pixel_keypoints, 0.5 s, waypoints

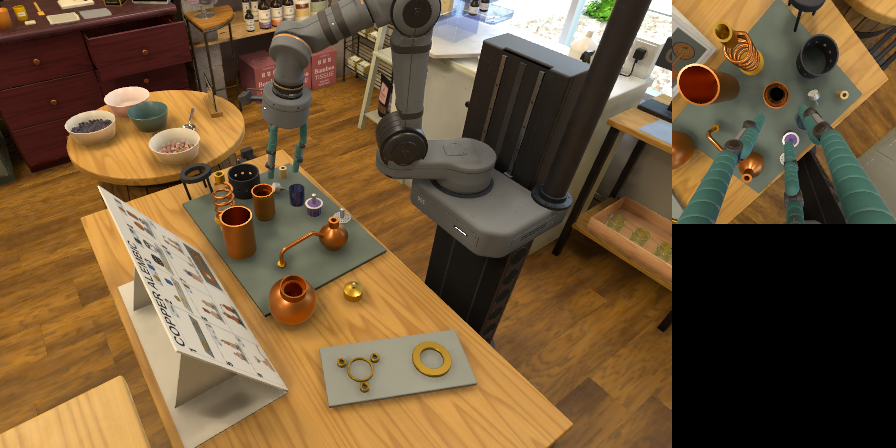R -134 -140 1099, -17 68 71, -53 -68 52, 60. Base. Camera 1641, 1 -74 -67

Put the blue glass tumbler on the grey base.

R474377580476440591450419559 B500500500
